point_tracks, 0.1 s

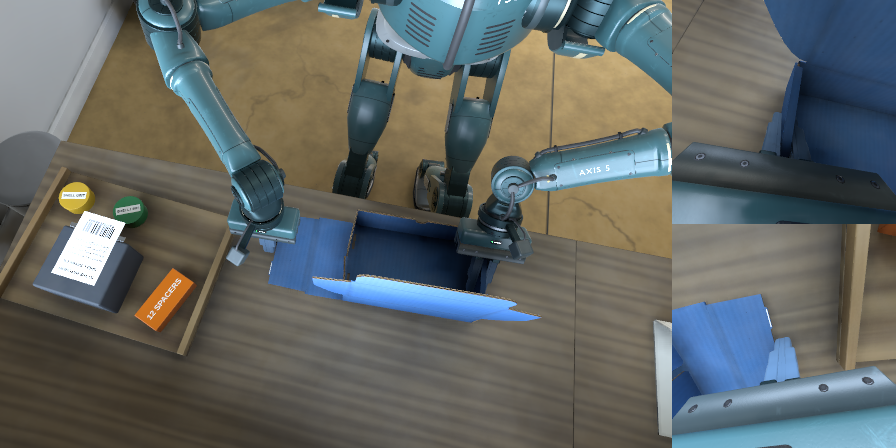R -123 39 855, -5 45 89, -99 -17 3, 0. L 249 111 822, -12 87 49, -99 -16 4, 9. Base. Camera 828, 2 -36 -93
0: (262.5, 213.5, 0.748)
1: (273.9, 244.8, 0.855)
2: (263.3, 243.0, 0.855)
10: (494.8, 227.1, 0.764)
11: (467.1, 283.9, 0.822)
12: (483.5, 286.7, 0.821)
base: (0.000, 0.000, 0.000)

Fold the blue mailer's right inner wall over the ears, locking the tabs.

0: (265.3, 214.3, 0.748)
1: (276.7, 245.6, 0.855)
2: (266.1, 243.8, 0.856)
10: (492.8, 228.2, 0.775)
11: (468.3, 285.1, 0.832)
12: (479.4, 286.9, 0.831)
